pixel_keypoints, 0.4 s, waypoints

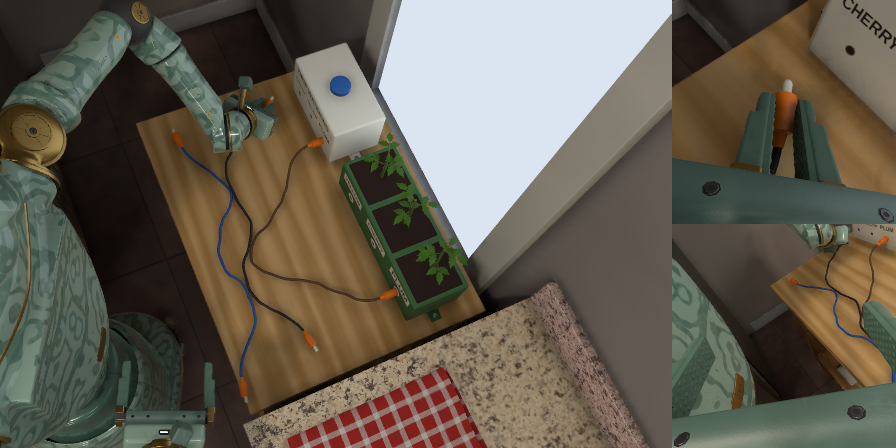R -256 225 1088, -10 -78 62, 97 7 24, 110. L -157 -266 1608, 30 -40 87, 88 47 -9, 15. Base. Camera 1460, 9 -36 -93

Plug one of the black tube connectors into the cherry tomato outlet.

R328832500 L405322501439316498433307498 B500500500
